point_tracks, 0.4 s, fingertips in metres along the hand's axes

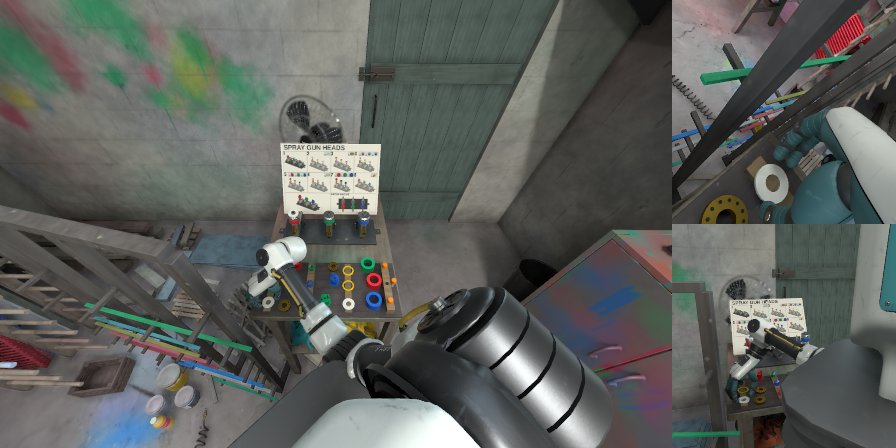R -220 244 740, 0 70 72, -94 23 -23, 40, tips 15 19 124, 23 74 125, 6 75 125, -10 40 66, -22 39 60. Base. Head -40 45. Camera 1538, 0 -70 -71
0: (257.7, 279.3, 0.654)
1: (276.0, 295.9, 0.747)
2: (257.0, 301.8, 0.733)
3 thumb: (0.015, 0.019, 0.124)
4 index: (0.023, 0.074, 0.125)
5 middle: (0.006, 0.075, 0.125)
6 ring: (-0.010, 0.040, 0.066)
7 little: (-0.022, 0.039, 0.060)
base: (0.000, 0.000, 0.000)
head: (-0.693, 0.790)

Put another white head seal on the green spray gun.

0: (259.0, 281.2, 0.666)
1: (276.9, 297.3, 0.759)
2: (258.2, 303.1, 0.745)
6 ring: (-0.011, 0.040, 0.066)
7 little: (-0.021, 0.039, 0.060)
